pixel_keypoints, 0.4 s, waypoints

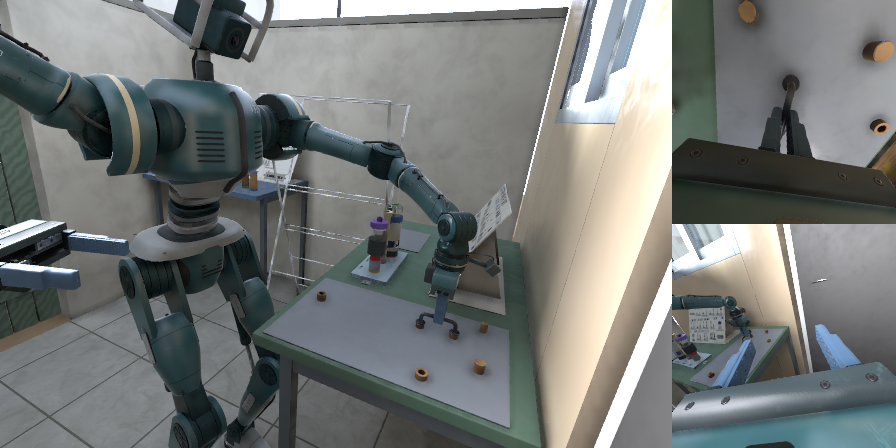R -290 45 414, 99 11 1, -2 32 -95, 80. L 229 204 761, -8 95 30, -43 23 -87, 9. Base. Camera 458, 7 -95 -31

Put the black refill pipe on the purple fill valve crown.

R162537503285531499227584499 L611554497602631503603625493 B500500500
